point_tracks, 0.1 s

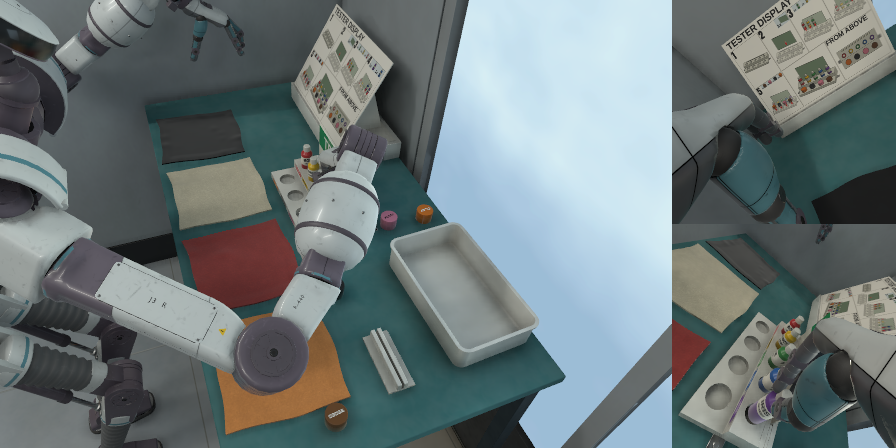R 2 -78 1243, 5 65 76, -36 -70 62, 8, tips 21 42 154, 30 70 156, 6 71 154. L -365 -527 1545, -4 71 70, -93 24 -29, 119, tips 21 13 152, 30 -130 154, 6 -130 154. Base. Camera 968, 4 -71 -70
0: (333.0, 154.9, 1.153)
1: (337.7, 195.2, 1.235)
2: (333.7, 187.8, 1.252)
3: (0.021, 0.042, 0.154)
4: (0.030, 0.070, 0.156)
5: (0.006, 0.071, 0.154)
10: (211.1, 12.4, 1.461)
11: (193.6, 54.8, 1.525)
12: (238.6, 48.5, 1.565)
13: (0.021, 0.013, 0.152)
14: (0.030, -0.130, 0.154)
15: (0.006, -0.130, 0.154)
base: (0.000, 0.000, 0.000)

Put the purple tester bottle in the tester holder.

0: (334.9, 155.6, 1.154)
1: (337.7, 194.7, 1.239)
2: (334.8, 189.4, 1.252)
3: (0.025, 0.059, 0.149)
4: (0.029, 0.058, 0.151)
5: (0.006, 0.067, 0.153)
10: (211.1, 12.5, 1.461)
11: (193.6, 54.9, 1.525)
12: (238.6, 48.6, 1.566)
